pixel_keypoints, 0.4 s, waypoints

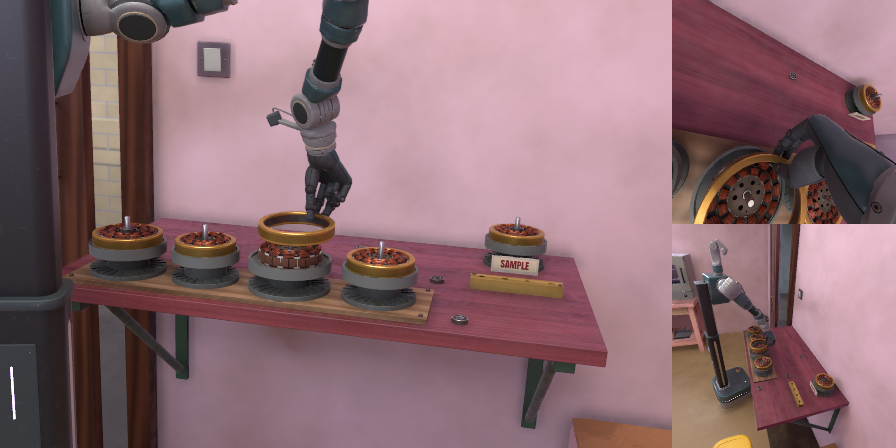R -42 -16 1461, -21 98 -4, 48 14 86, 6, tips 14 34 124, 24 54 125, 7 56 124, -10 43 56, -22 42 51. Base. Camera 478, 4 -97 -24

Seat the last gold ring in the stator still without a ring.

R491399501475485502480488498t506528488i497489495m499492497r500499501l501500500 B500500500
